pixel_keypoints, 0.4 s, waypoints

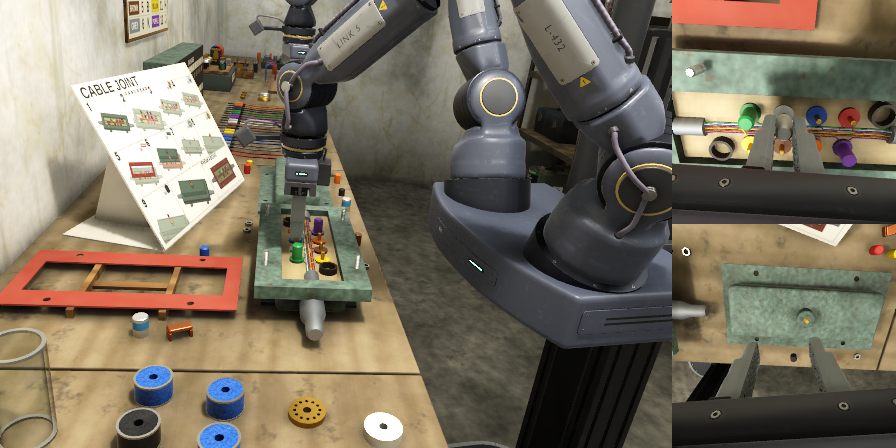R -90 -264 1169, -9 92 38, -24 -39 89, 46. L -62 5 864, -9 92 38, -6 -39 92, 15. Base. Camera 427, 9 -92 -38

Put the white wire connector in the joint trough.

R461229500 L465401503461504499459514507 B500500500
